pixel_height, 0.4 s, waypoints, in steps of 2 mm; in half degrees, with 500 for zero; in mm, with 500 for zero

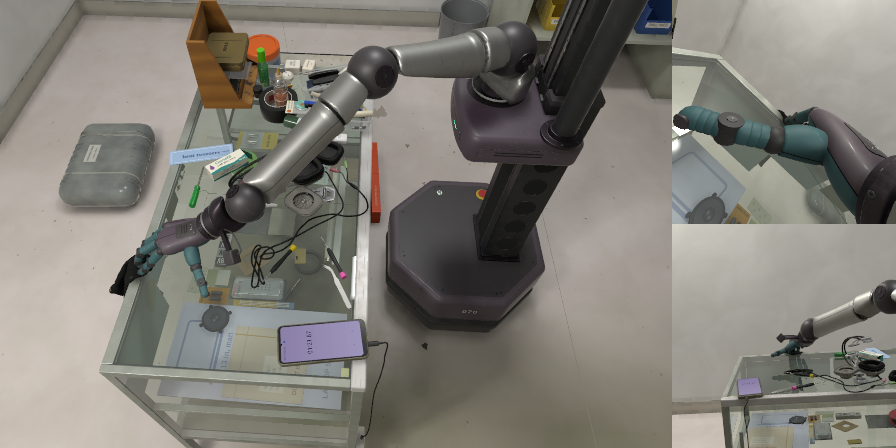R -342 889 525, -34 94 -8, -92 -35 -20, 95, tips 119 -3 46, 21 106 124, 4 108 125, -12 102 122, -29 103 103. Camera 1631, 0 81 58, 100 0 0

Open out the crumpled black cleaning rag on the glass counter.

R172267370500500499499t500500500i500499500m500498501r500500500l501501499
